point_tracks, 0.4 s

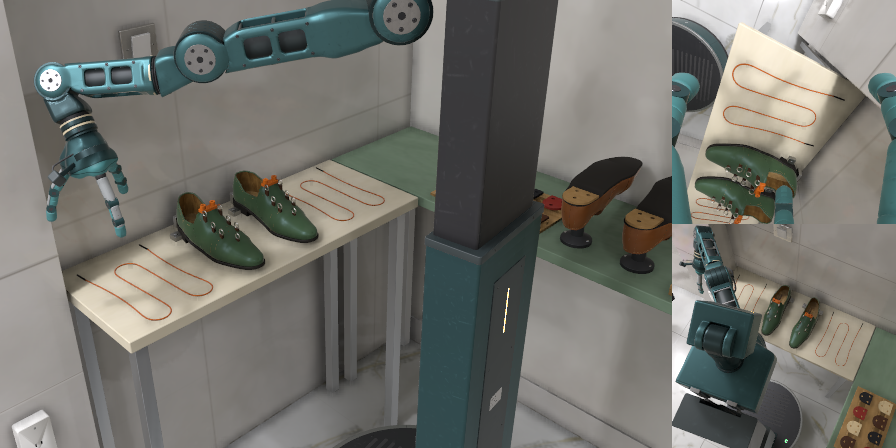R -442 -26 1469, -1 82 57, -65 -43 62, 148, tips 0 -84 153, 73 42 153, -73 42 153. Base. Camera 934, -1 -87 -49
0: (86.4, 152.6, 1.400)
1: (119.4, 228.6, 1.416)
2: (77.3, 190.5, 1.521)
3: (0.000, -0.084, 0.153)
4: (0.073, 0.042, 0.153)
5: (-0.073, 0.042, 0.153)
base: (0.000, 0.000, 0.000)

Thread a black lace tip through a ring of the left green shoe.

0: (83.4, 156.1, 1.412)
1: (103.6, 235.2, 1.430)
2: (89.5, 183.1, 1.549)
